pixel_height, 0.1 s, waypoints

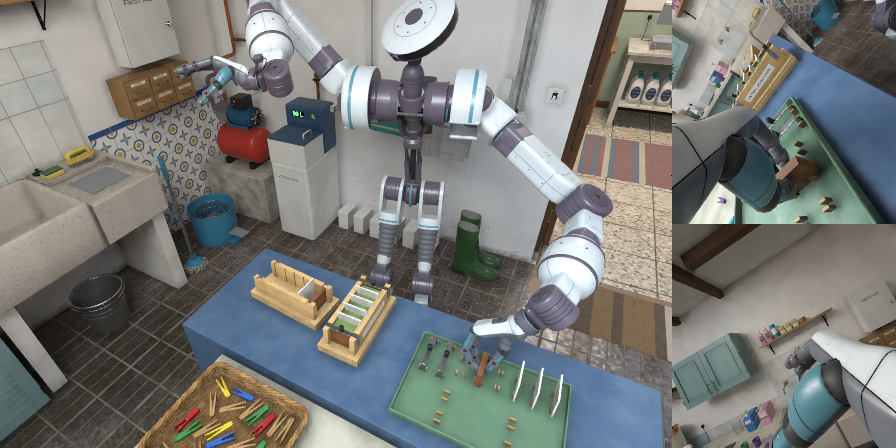R -438 356 1216, -85 30 -44, -53 -39 75, 119, tips 21 -14 152, 30 130 154, 6 130 155. L 343 966 675, -17 94 -31, 88 0 -48, 10, tips 21 -42 153, 30 -72 155, 6 -73 154. Base. Camera 1024, -3 58 81, 100 5 0

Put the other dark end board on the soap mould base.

R192084669500500500500 L482362057500499500490t503477491i500512494m501507497 B500500500
